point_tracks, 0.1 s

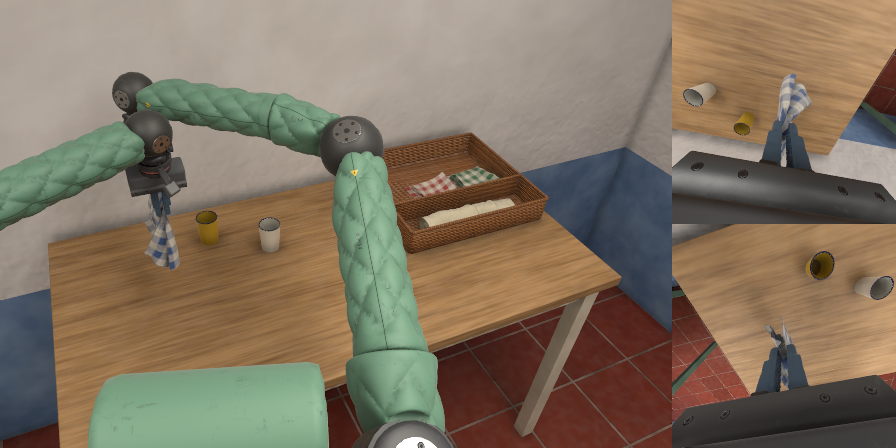R -422 -98 1276, 2 85 52, 92 -21 32, 10. L -376 -33 1199, -11 66 74, -92 21 -32, 8. Base. Camera 1019, 4 -78 -63
0: (141.9, 131.6, 1.213)
1: (145.5, 181.7, 1.271)
2: (159.0, 179.2, 1.281)
10: (153.9, 166.9, 1.110)
11: (154.8, 209.1, 1.194)
12: (168.0, 206.5, 1.203)
base: (0.000, 0.000, 0.000)

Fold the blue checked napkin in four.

0: (141.8, 131.9, 1.214)
1: (146.5, 181.8, 1.273)
2: (157.9, 179.7, 1.281)
10: (153.8, 167.2, 1.111)
11: (155.5, 209.3, 1.195)
12: (167.1, 206.9, 1.203)
base: (0.000, 0.000, 0.001)
